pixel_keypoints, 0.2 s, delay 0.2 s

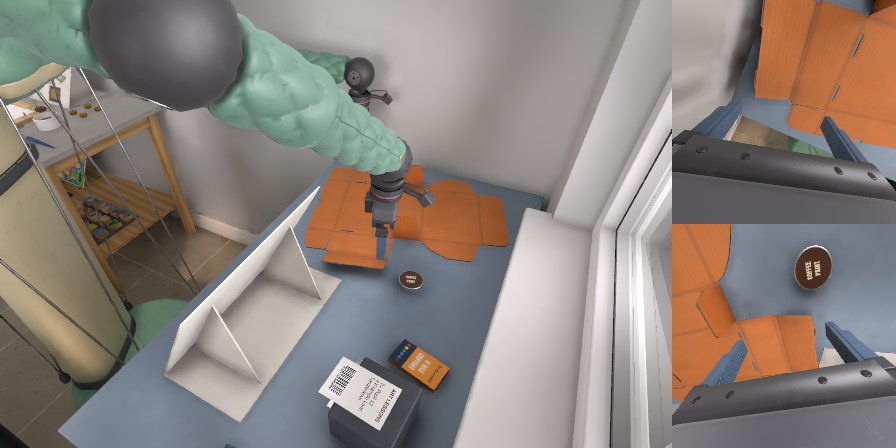R 111 28 907, 4 74 67, -20 66 -72, 110. L 73 -265 1259, 3 79 61, -21 61 -77, 110. Base. Camera 700, -4 -77 -64

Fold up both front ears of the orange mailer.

R512436532516478514510517546 L507322475504387491510371462 B500500500
